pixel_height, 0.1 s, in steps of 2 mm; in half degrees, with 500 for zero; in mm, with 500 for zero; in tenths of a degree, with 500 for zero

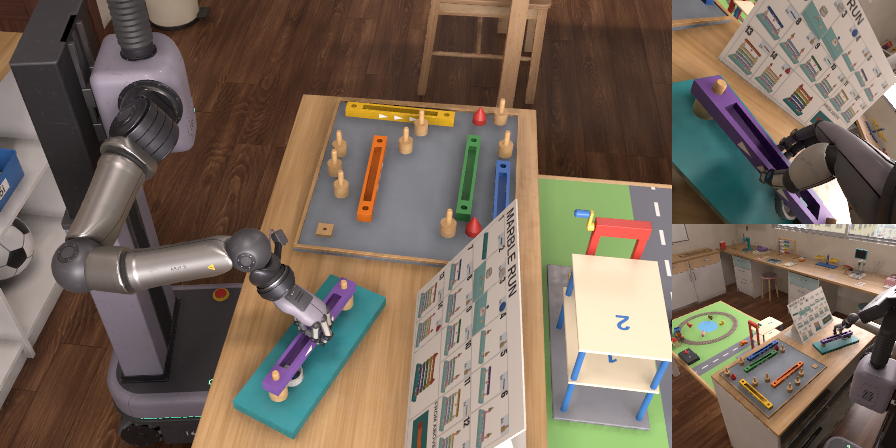R -78 1068 800, -1 100 3, 89 3 -45, 25, tips 14 18 106, 18 56 106, 2 55 106, -9 34 56. Base. Camera 1961, -2 71 70, 100 3 0

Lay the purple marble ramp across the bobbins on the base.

R311330446500500500504t500497500i500502500m500502500r500500500 B500500500
